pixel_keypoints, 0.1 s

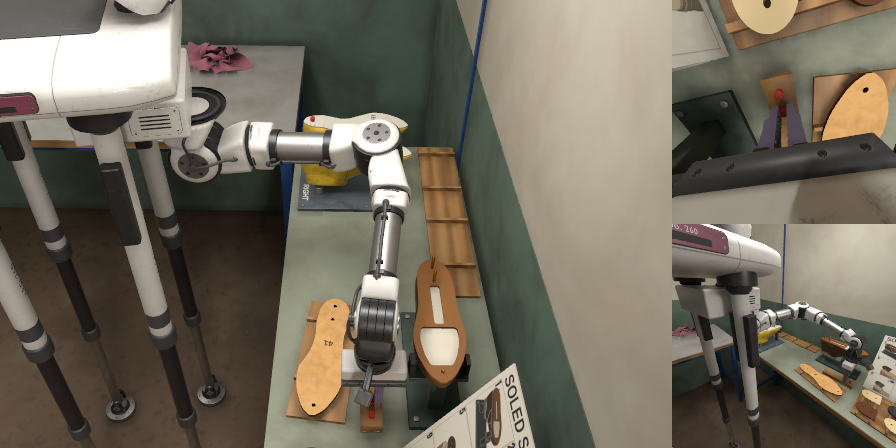R 65 320 1145, 0 74 67, -100 -1 1, 10. Base. Camera 1041, 0 -74 -67

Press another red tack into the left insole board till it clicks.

R537699497540757498529757498 B500500500
